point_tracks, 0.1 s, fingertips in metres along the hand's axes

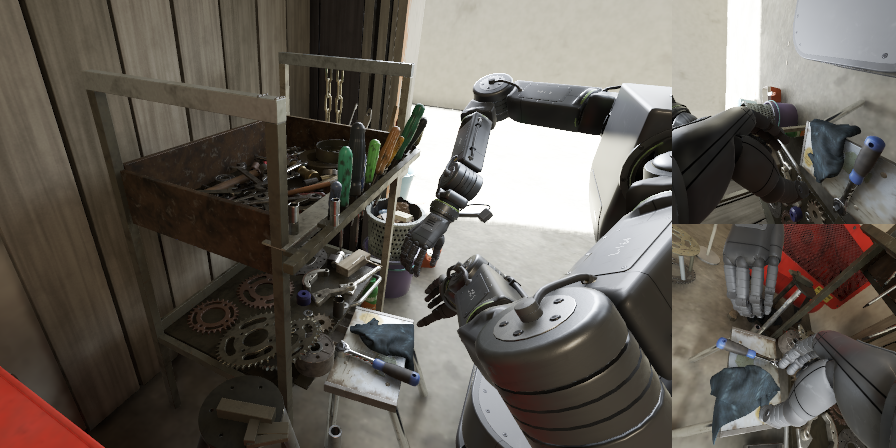R 197 95 843, -4 87 48, -78 28 -57, 48, tips 13 9 105, 18 69 106, 3 70 105, -10 70 102, -23 72 92. L 179 175 725, -54 58 61, -59 26 -77, 48, tips 13 -9 105, 18 -69 106, 3 -70 105, -10 -71 102, -23 -72 92. Camera 921, 4 -88 -48
0: (432.2, 218.1, 0.785)
1: (432.8, 260.5, 0.862)
2: (413.2, 270.8, 0.823)
3 thumb: (0.013, 0.009, 0.105)
4 index: (0.018, 0.069, 0.106)
5 middle: (0.003, 0.070, 0.105)
6 ring: (-0.010, 0.070, 0.102)
7 little: (-0.023, 0.072, 0.092)
10: (476.4, 284.1, 0.652)
11: (421.0, 322.4, 0.699)
12: (435.2, 306.6, 0.751)
13 thumb: (0.013, -0.009, 0.105)
14 index: (0.018, -0.069, 0.106)
15 middle: (0.003, -0.070, 0.105)
16 ring: (-0.010, -0.071, 0.102)
17 little: (-0.023, -0.072, 0.092)

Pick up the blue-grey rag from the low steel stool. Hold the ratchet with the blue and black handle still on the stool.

0: (430.3, 229.8, 0.798)
1: (431.1, 270.5, 0.875)
2: (411.6, 281.1, 0.837)
4 index: (0.018, 0.068, 0.106)
10: (472.5, 296.3, 0.666)
11: (418.5, 333.1, 0.713)
12: (432.6, 316.9, 0.765)
14 index: (0.018, -0.068, 0.106)
15 middle: (0.003, -0.069, 0.105)
